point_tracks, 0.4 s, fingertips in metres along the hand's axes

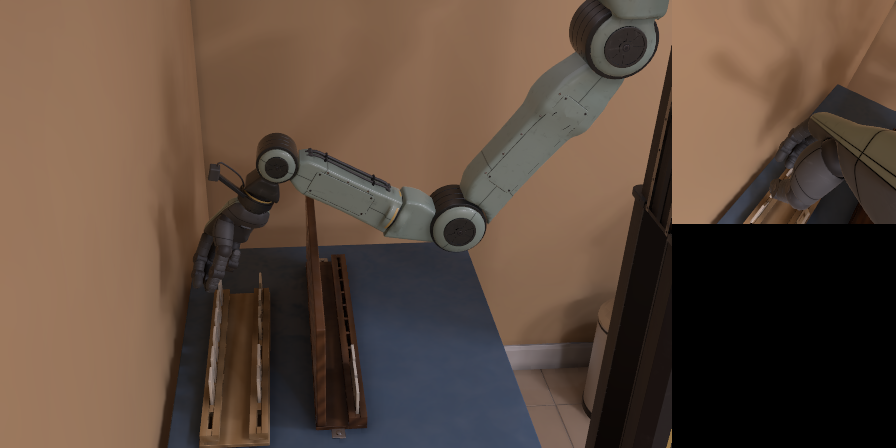R -229 103 1528, -25 96 -14, -43 2 90, 27, tips 19 33 148, 31 79 150, 8 79 150, -13 48 80. Camera 1060, 0 -86 -50
0: (225.6, 216.5, 1.545)
1: (211.4, 280.9, 1.507)
2: (203.7, 279.8, 1.549)
3 thumb: (0.019, 0.033, 0.148)
4 index: (0.031, 0.079, 0.150)
5 middle: (0.008, 0.079, 0.150)
6 ring: (-0.013, 0.048, 0.080)

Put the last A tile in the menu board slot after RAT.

0: (224.1, 226.6, 1.589)
1: (197.5, 284.0, 1.540)
2: (201.8, 288.3, 1.586)
3 thumb: (0.020, 0.033, 0.148)
